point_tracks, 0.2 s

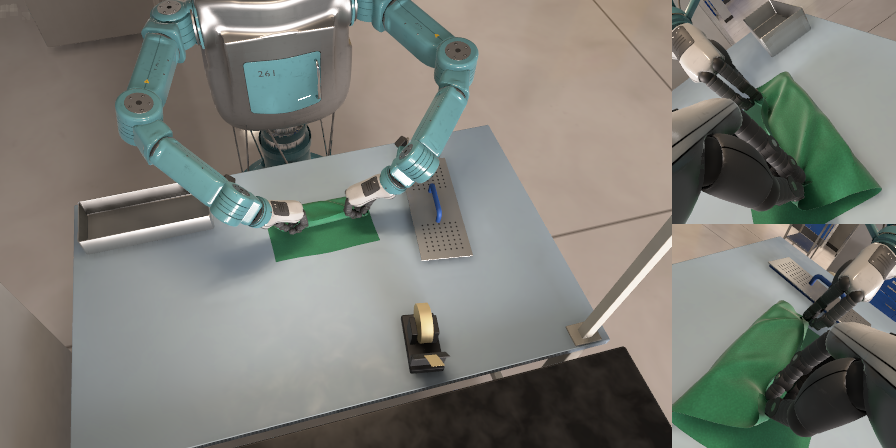R -110 7 1306, -2 42 91, 97 -22 13, 0, tips 15 43 123, 21 55 125, 4 53 124. L 55 -35 1332, -4 43 90, 96 -22 15, 0, tips 12 -39 125, 21 -47 125, 4 -51 125. Base. Camera 1935, -1 -57 -82
0: (284.0, 202.2, 1.197)
1: (282.9, 226.9, 1.304)
2: (291.4, 224.9, 1.307)
3: (0.015, 0.043, 0.123)
4: (0.021, 0.055, 0.125)
5: (0.004, 0.053, 0.124)
10: (362.8, 183.1, 1.223)
11: (362.4, 207.4, 1.333)
12: (354.2, 209.2, 1.330)
13: (0.012, -0.039, 0.125)
14: (0.021, -0.047, 0.125)
15: (0.004, -0.051, 0.125)
base: (0.000, 0.000, 0.000)

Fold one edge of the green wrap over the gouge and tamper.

0: (284.1, 202.4, 1.197)
1: (277.6, 228.3, 1.303)
2: (297.0, 223.8, 1.308)
3: (0.015, 0.025, 0.125)
4: (0.021, 0.069, 0.126)
5: (0.004, 0.068, 0.126)
10: (363.0, 183.3, 1.223)
11: (367.3, 206.5, 1.335)
12: (349.6, 210.5, 1.328)
13: (0.015, -0.026, 0.125)
14: (0.021, -0.068, 0.127)
15: (0.004, -0.065, 0.125)
